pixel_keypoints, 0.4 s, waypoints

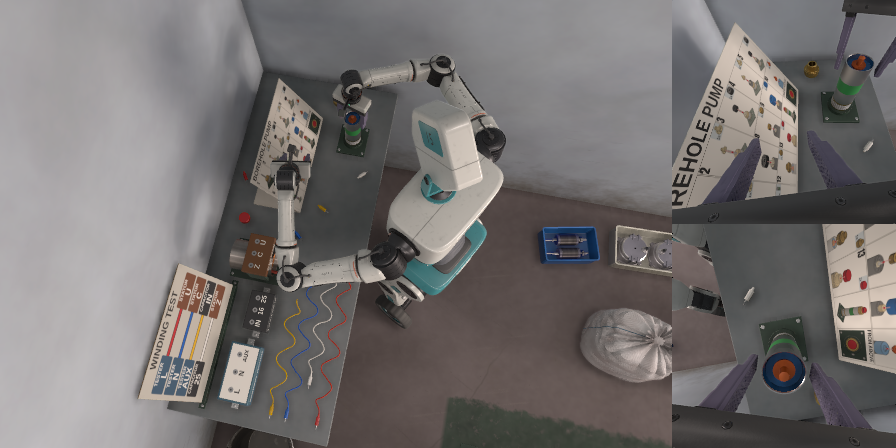R 61 -384 1914, 4 28 96, -86 -48 18, 78. L -139 -234 1826, 6 -39 92, 100 3 -5, 70. Base. Camera 1912, -4 -28 -96

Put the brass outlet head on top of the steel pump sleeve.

R515314488523354487508324491 L455414500 B500500500
